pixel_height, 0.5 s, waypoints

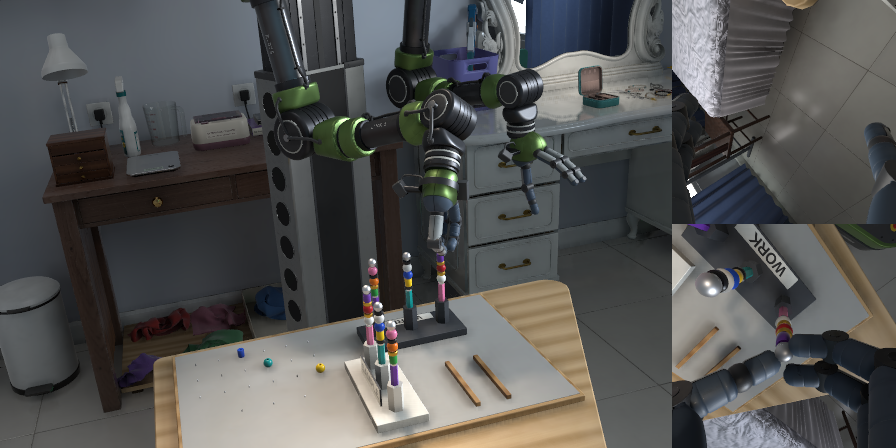R 142 511 1118, 1 100 0, 37 0 93, 3, tips 0 -11 129, 12 12 131, -12 6 129. L 421 534 1430, 38 76 -53, -40 65 64, 126, tips 0 75 145, 12 -74 147, -12 -74 147. Base. Camera 670, -3 37 93, 100 9 0

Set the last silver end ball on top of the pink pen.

R441253159500575501497t500503499i500497498m500500500 L553192136500500500500 B500500500
